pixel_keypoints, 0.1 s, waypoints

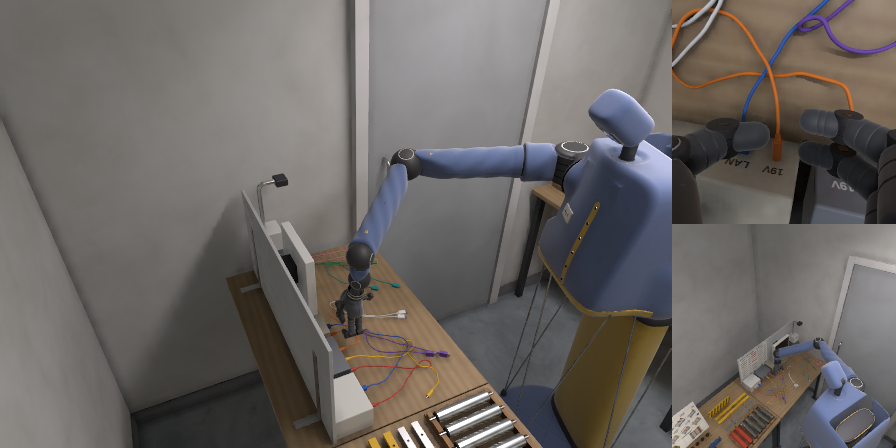R 33 379 1793, -17 75 64, 41 65 -64, 24, tips 0 -24 159, 15 22 160, -15 24 161. Base. Camera 1389, -3 -83 -56

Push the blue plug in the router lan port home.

R526617498517643496521653500t500500500i500500500m500499500 B500500500
